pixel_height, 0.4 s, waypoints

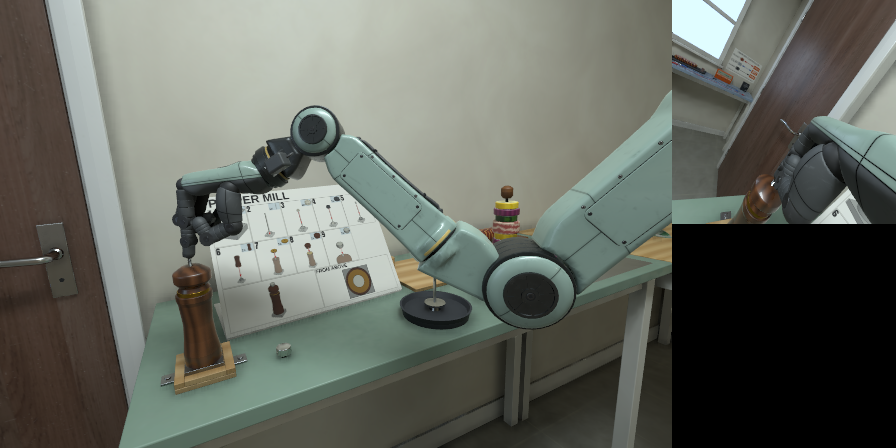R -231 118 489, -41 91 -4, -90 -40 18, 0, tips 30 52 97, 23 56 149, 8 52 90, -13 48 80. Base. Camera 325, -1 19 98, 100 6 0

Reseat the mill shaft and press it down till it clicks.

R191251201500500500500t500500499i498501500m500500500r500500500
